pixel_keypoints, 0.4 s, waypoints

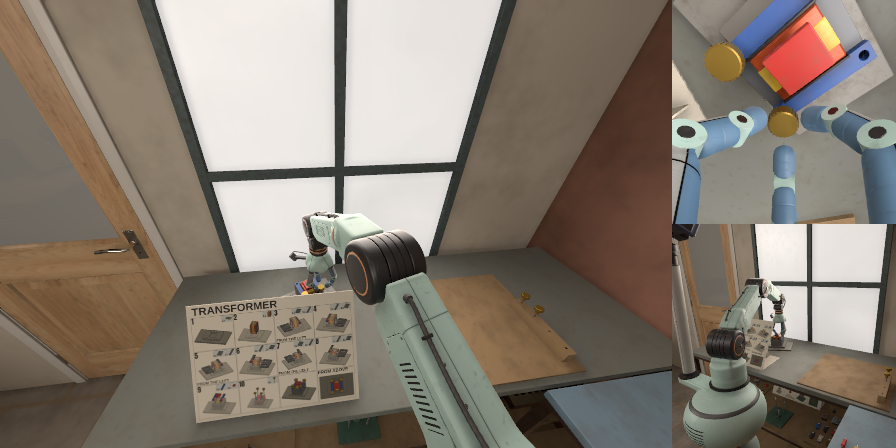R -56 215 809, 1 85 53, 62 -42 66, 30, tips 0 -23 147, 20 11 147, -19 11 147. Base. Camera 734, 0 -85 -53

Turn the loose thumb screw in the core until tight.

R482554510480600501487583518t500500500i500500500m500500500
